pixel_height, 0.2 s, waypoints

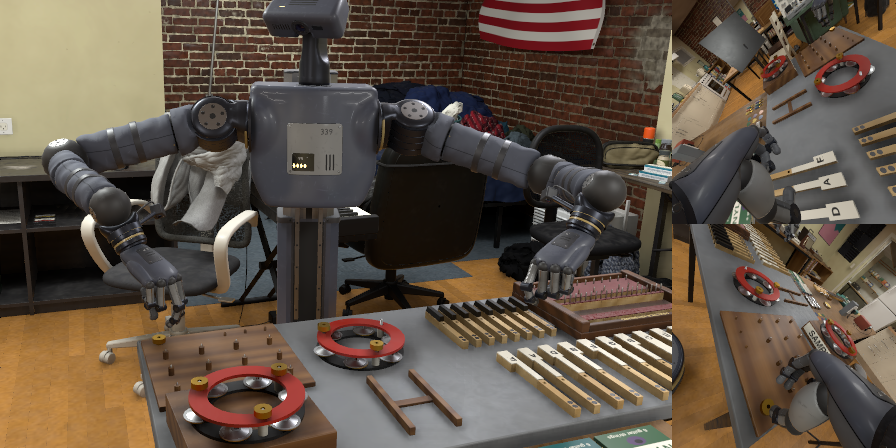R -305 517 1188, 0 100 0, 86 0 -50, 30, tips 15 24 125, 24 70 126, 6 70 126, -10 40 66, -21 39 60. L 383 452 1135, 0 100 0, 82 0 57, 31, tips 16 -15 107, 16 -79 108, 6 -44 74, -9 -40 66, -21 -39 59. Base. Camera 584, 1 27 96, 100 -3 0

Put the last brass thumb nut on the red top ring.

R157318059500498501501t500500500i500500500m500501500r500500500l500500500 L545303132500500500499t500500500i500500500m500500500r500500500l500500500 B500500500
